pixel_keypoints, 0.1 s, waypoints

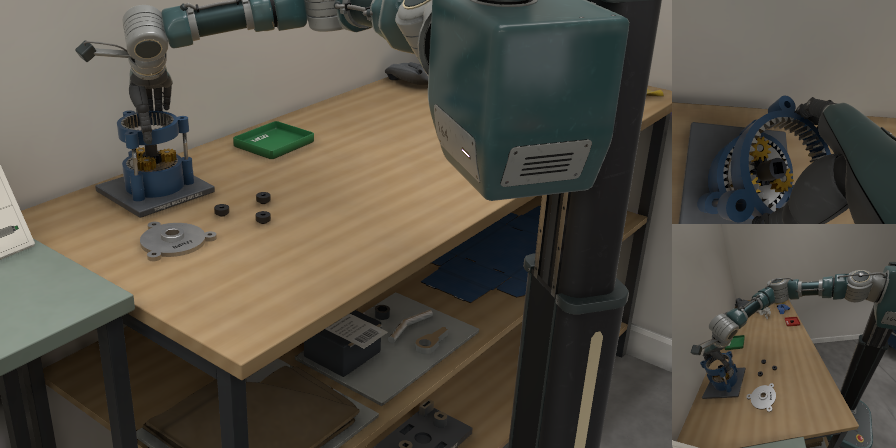R -353 -176 1657, 3 92 38, -23 -37 90, 96, tips 15 -3 124, 21 117 115, 4 117 118, -12 113 117, -28 111 97. Base. Camera 731, 1 -89 -45

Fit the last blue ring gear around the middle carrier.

R306265502312373503310349500t501550493i499472507m501482503r500495502l500499500 B500500500
